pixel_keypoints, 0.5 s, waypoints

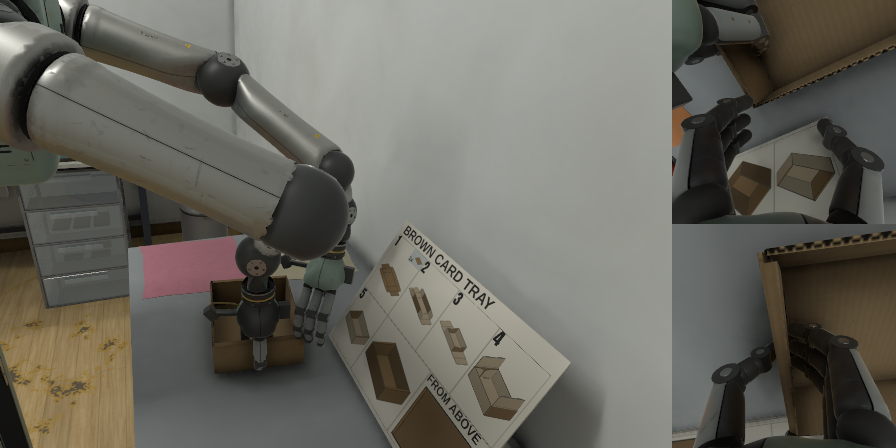R -149 261 899, -8 89 46, -21 -46 86, 6, tips 0 -11 142, 23 12 146, 0 13 146, -23 13 146. L -36 200 928, -16 96 21, 27 -16 95, 78, tips 0 49 145, 23 -43 148, 0 -47 147, -23 -47 147. Base. Camera 670, 8 -89 -45

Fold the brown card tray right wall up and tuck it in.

R422628500423708503422697497t500503499i500499500m500498499r500496498 L488562506487632508472660509t500500500i500515498m500500500r500500500 B500500500
